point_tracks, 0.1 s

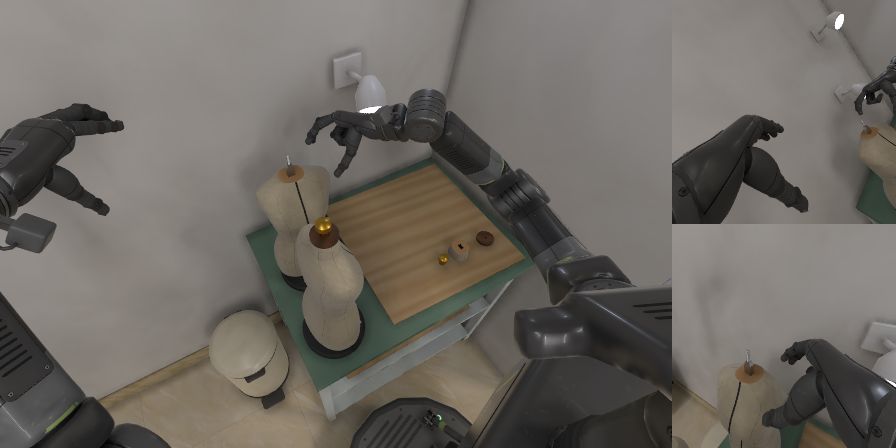R -23 -147 740, -57 62 54, -59 -76 26, 83, tips 16 -3 124, 24 92 125, 6 97 125, -10 40 67, -21 39 60. L -316 -79 480, 12 4 99, -11 99 -3, 96, tips 15 12 123, 21 -106 124, 4 -106 125, -13 -107 122, -28 -104 102. Base. Camera 1640, -3 -60 -80
0: (358.5, 108.2, 0.676)
1: (338.4, 171.1, 0.726)
2: (310.3, 136.5, 0.753)
3: (0.016, -0.003, 0.124)
4: (0.024, 0.092, 0.125)
5: (0.006, 0.097, 0.125)
6: (-0.010, 0.040, 0.067)
7: (-0.021, 0.039, 0.060)
10: (15.7, 141.7, 0.361)
11: (99.7, 207.2, 0.479)
12: (110.6, 123.7, 0.482)
13: (0.015, 0.012, 0.123)
14: (0.021, -0.106, 0.124)
15: (0.004, -0.106, 0.125)
16: (-0.013, -0.107, 0.122)
17: (-0.028, -0.104, 0.102)
base: (0.000, 0.000, 0.000)

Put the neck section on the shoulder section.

0: (378.7, 117.9, 0.689)
1: (365.5, 180.6, 0.738)
2: (331.4, 153.6, 0.757)
3: (0.015, 0.002, 0.124)
4: (0.024, 0.089, 0.125)
5: (0.006, 0.093, 0.125)
6: (-0.010, 0.040, 0.066)
10: (16.6, 140.9, 0.361)
11: (100.4, 206.6, 0.478)
12: (111.2, 123.1, 0.482)
base: (0.000, 0.000, 0.001)
